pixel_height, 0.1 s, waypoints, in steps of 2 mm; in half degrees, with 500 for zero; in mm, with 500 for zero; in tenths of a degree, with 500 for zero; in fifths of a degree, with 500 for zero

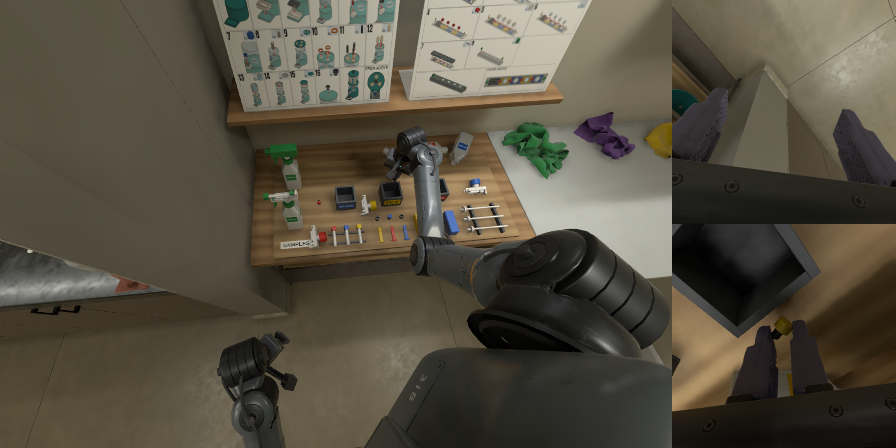R 214 764 566, -5 99 13, -92 -9 38, 17. L -173 737 -34, 0 100 0, -64 0 -77, 94. Base. Head -50 65. Camera 1675, 0 90 43, 100 0 0

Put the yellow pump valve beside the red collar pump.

R369170475548494515483 L269355469 B500500500 E501500
